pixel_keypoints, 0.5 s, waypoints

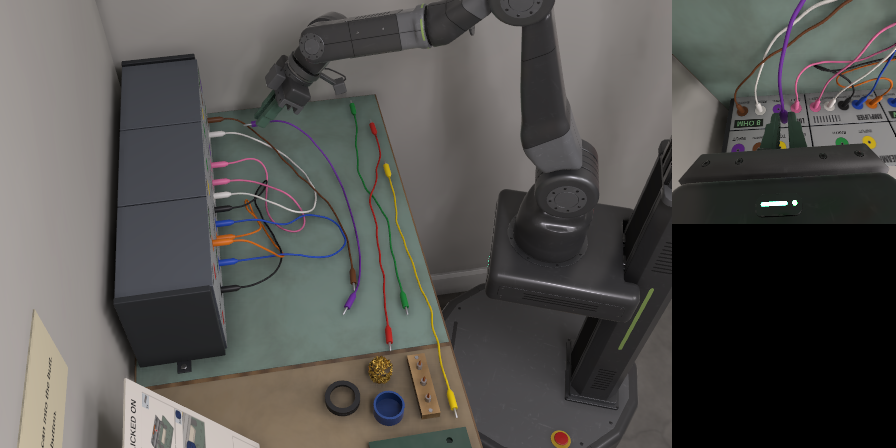R -147 -211 1492, -61 61 51, 21 74 -63, 11. Base. Camera 1130, -1 -64 -77

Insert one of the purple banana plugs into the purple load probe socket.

R437316536403369533403379538 B500500500
